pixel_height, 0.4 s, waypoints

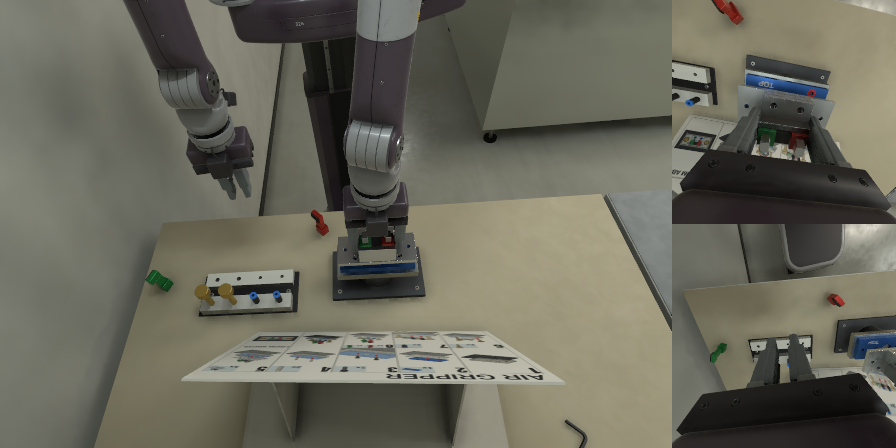R -232 530 471, 0 100 0, 99 0 10, 17. L 11 575 372, 0 100 -1, 100 0 0, 64. Base. Camera 719, -8 81 58, 99 10 0

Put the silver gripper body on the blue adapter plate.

R238188189500500500500 L375238136500499500490 B500500501
